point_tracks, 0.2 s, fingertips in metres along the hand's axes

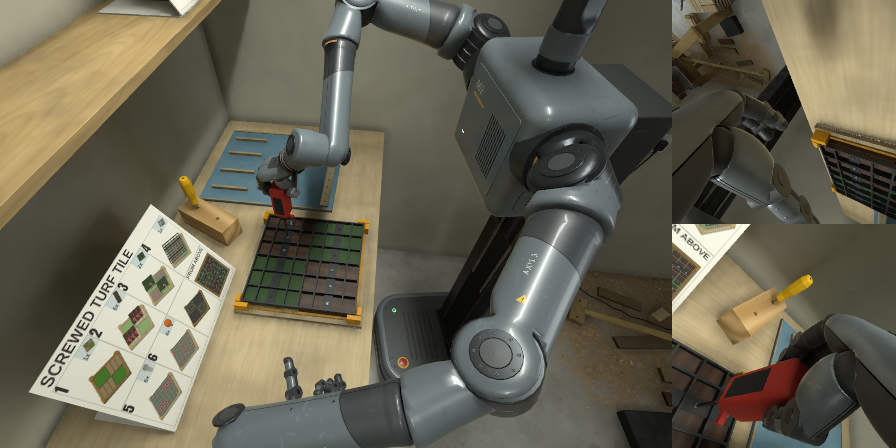R -149 -85 894, 9 43 90, -95 -24 21, 35, tips 15 20 123, 26 71 125, 6 72 124, -14 43 57. L -46 289 654, -1 -60 80, -77 -51 -39, 94, tips 17 8 123, 29 -101 125, 6 -103 125, -13 -40 67. Base. Camera 1726, 0 -63 -77
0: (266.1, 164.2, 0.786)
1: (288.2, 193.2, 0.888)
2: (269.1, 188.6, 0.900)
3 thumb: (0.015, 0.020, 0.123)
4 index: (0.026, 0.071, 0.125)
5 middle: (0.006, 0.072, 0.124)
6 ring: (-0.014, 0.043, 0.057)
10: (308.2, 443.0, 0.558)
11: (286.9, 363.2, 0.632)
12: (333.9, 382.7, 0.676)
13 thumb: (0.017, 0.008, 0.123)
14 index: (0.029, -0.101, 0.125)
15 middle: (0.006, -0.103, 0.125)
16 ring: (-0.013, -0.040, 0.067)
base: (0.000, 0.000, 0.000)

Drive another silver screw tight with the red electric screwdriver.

0: (266.3, 165.4, 0.791)
1: (286.0, 193.4, 0.894)
2: (272.2, 190.1, 0.903)
3 thumb: (0.024, 0.069, 0.101)
4 index: (0.024, 0.047, 0.116)
5 middle: (0.006, 0.046, 0.113)
6 ring: (-0.013, 0.043, 0.056)
10: (307.6, 442.9, 0.558)
11: (286.3, 363.2, 0.632)
12: (333.5, 382.8, 0.677)
16 ring: (-0.013, -0.041, 0.067)
